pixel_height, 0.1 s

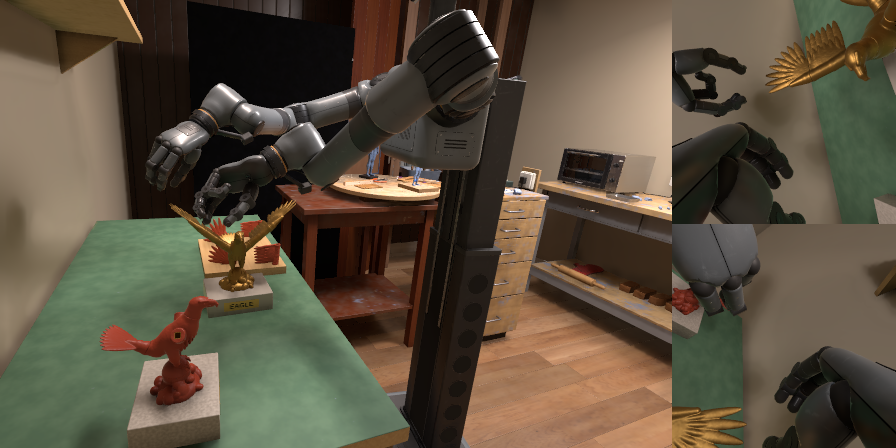R -349 172 804, -42 91 -3, -25 -15 -96, 35, tips 17 21 123, 26 72 124, 6 73 124, -13 40 67. L -207 208 683, -28 64 -72, 93 0 -37, 35, tips 16 -21 123, 26 -73 124, 6 -73 124, -13 -40 67. Base. Camera 476, 2 29 96, 100 -7 0

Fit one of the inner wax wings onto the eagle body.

R167180304500500500501t500500500i500500500m500500500r500500499 L217216269500501500501t500500500i500500500m500500500r500500501 B500500429
